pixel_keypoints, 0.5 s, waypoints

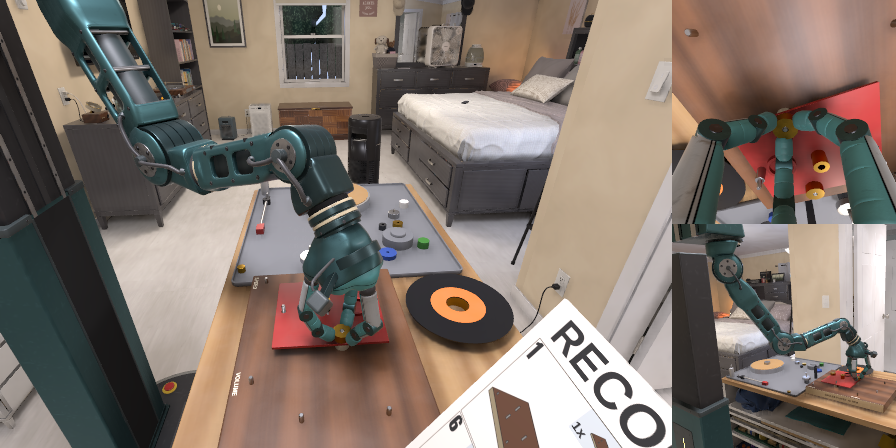R 10 144 480, 1 88 47, -69 -34 64, 18, tips 0 -17 151, 16 9 151, -14 8 151. Base. Camera 423, -1 -88 -47

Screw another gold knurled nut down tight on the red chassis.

R506545500508674483504637517t500530481i462478468m537480469
